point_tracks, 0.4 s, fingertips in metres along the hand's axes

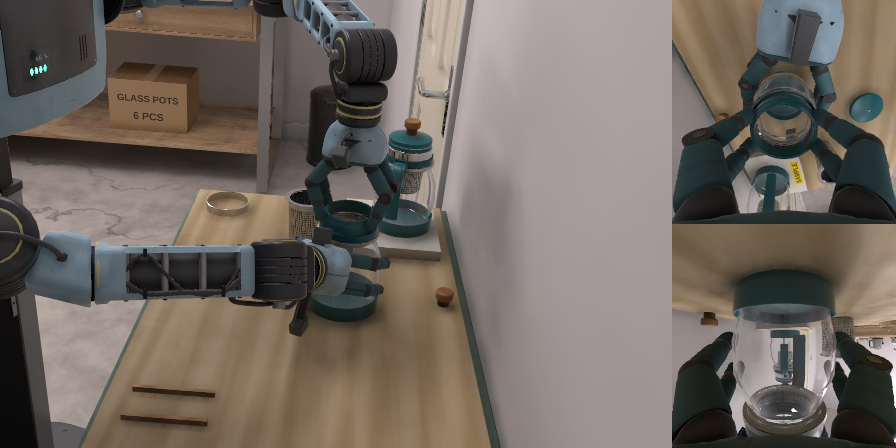R 10 60 1078, 35 3 94, -91 -25 34, 99, tips 19 -57 132, 19 58 132, -19 57 132, -19 -57 132. L 19 -18 1046, -7 89 46, -96 -19 22, 56, tips 19 36 130, 19 -37 131, -19 -37 131, -19 37 131. Base. Camera 1474, 7 -89 -46
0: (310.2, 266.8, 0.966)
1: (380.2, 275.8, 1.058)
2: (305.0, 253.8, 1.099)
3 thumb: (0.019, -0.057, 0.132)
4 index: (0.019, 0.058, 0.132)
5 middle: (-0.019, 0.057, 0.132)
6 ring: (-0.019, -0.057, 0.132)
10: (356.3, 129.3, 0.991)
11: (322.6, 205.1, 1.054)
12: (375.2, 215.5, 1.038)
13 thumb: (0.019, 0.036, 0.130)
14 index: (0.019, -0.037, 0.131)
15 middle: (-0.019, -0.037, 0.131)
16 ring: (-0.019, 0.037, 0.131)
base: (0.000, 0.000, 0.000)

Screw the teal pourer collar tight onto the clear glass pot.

0: (310.2, 266.9, 0.966)
1: (384.3, 276.9, 1.056)
2: (301.1, 252.7, 1.101)
3 thumb: (0.019, -0.066, 0.132)
4 index: (0.019, 0.066, 0.132)
5 middle: (-0.019, 0.066, 0.132)
6 ring: (-0.019, -0.065, 0.132)
10: (356.0, 129.8, 0.991)
11: (316.1, 204.4, 1.056)
12: (381.7, 217.2, 1.036)
13 thumb: (0.019, 0.045, 0.130)
14 index: (0.019, -0.046, 0.131)
15 middle: (-0.019, -0.046, 0.131)
16 ring: (-0.019, 0.046, 0.131)
